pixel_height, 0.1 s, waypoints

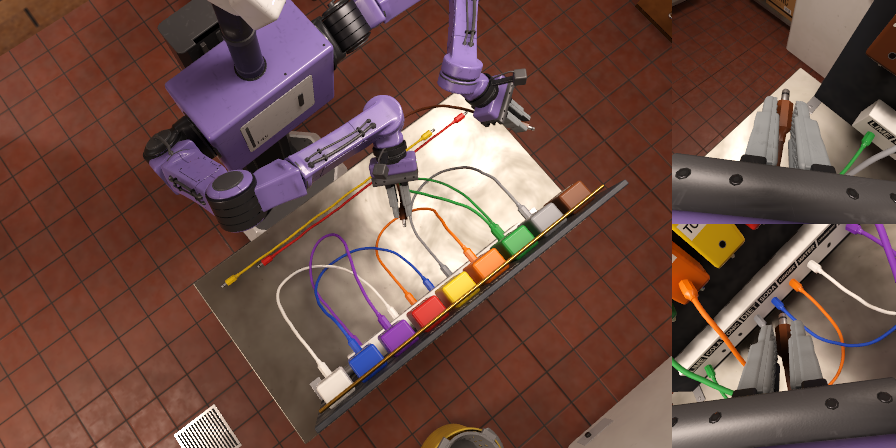R 138 1074 263, 23 62 -75, -96 25 -9, 15. L 406 1064 461, 77 58 -26, -32 1 -95, 15. Base. Camera 1345, -1 98 21, 100 1 0

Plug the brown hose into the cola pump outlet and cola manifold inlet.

R447196287500468485485 L535127306499535500485 B499500500
